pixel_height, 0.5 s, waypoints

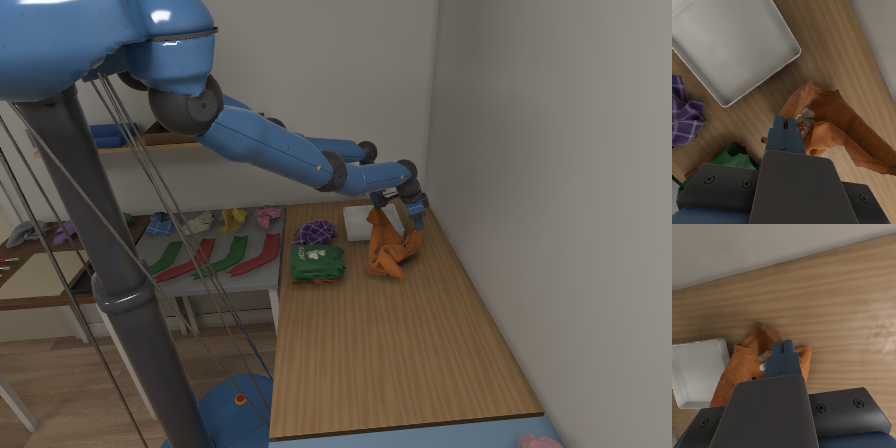R 242 691 1089, 29 94 17, 9 15 -98, 2. L 122 694 1243, 20 97 16, 75 -5 -65, 3. Camera 895, -2 53 85, 100 5 0

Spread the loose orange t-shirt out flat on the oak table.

R421221243500499500498 L380195242500511494497
